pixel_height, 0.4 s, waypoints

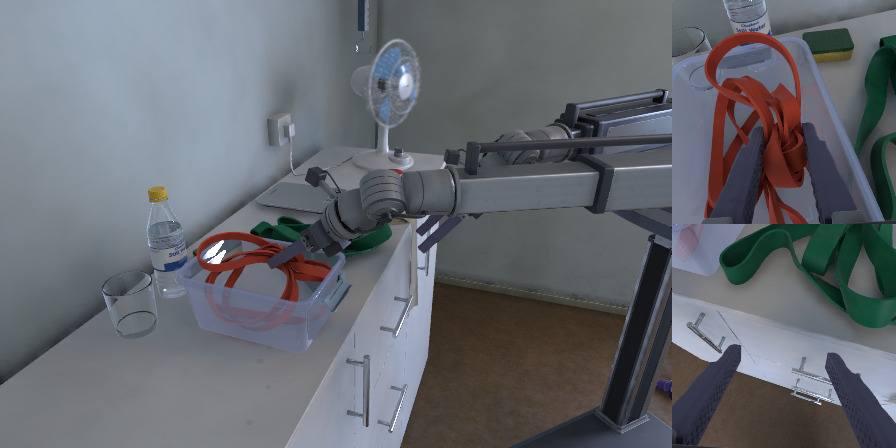R 168 444 864, -67 74 1, 11 9 99, 80. L -102 416 744, -69 62 36, 49 3 87, 33. Camera 529, -1 43 90, 100 2 0

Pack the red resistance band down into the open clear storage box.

R423237085 L276278071485497473491
